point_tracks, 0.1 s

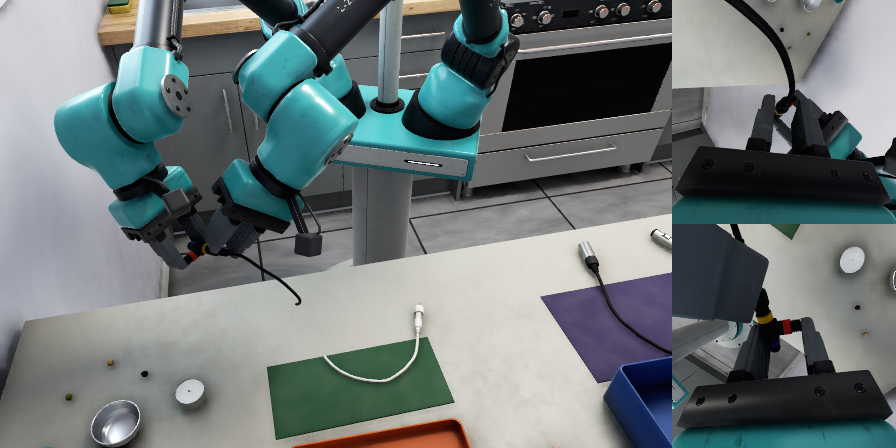R -202 33 705, 39 79 48, -57 61 -55, 36. L -143 20 672, -63 70 33, -65 -25 -72, 22. Camera 638, -2 -76 -65
0: (135.3, 173.4, 0.648)
1: (200.7, 234.3, 0.721)
2: (170.3, 260.9, 0.690)
10: (279.4, 170.0, 0.632)
11: (210.8, 234.9, 0.657)
12: (237.0, 242.2, 0.687)

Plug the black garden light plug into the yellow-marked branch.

0: (135.1, 173.3, 0.648)
1: (191.1, 242.5, 0.711)
2: (180.2, 252.0, 0.700)
10: (279.5, 170.0, 0.632)
11: (209.8, 234.6, 0.656)
12: (238.1, 242.6, 0.688)
